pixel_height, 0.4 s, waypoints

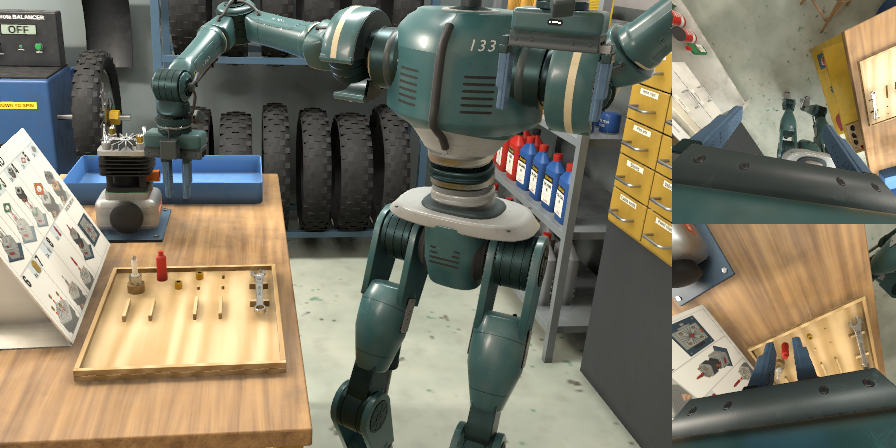R -297 452 1319, 1 100 0, 99 -1 -10, 24. L 284 177 915, 0 100 0, -86 0 51, 110. Base. Camera 617, 1 36 93, 100 -3 0

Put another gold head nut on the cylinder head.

R198226115499421500500 L547105440 B500500500
